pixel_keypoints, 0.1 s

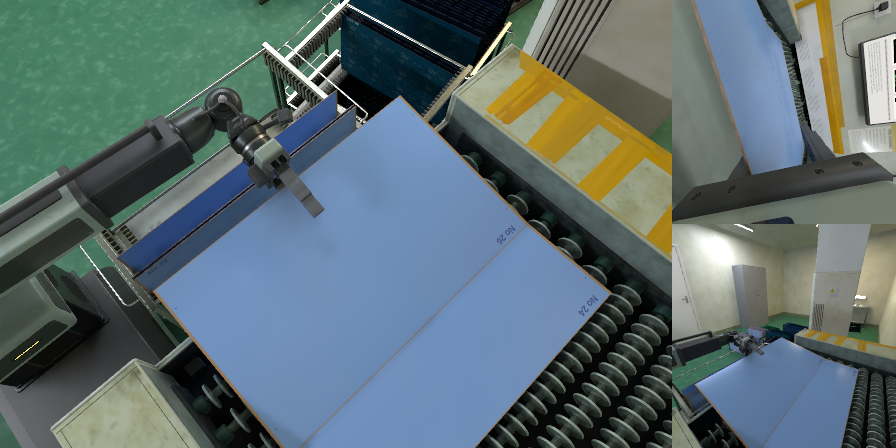R -42 -20 901, 65 76 -5, 16 -21 -97, 56. Camera 1737, -2 -40 -91

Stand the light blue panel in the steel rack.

R434409497474485480477475510
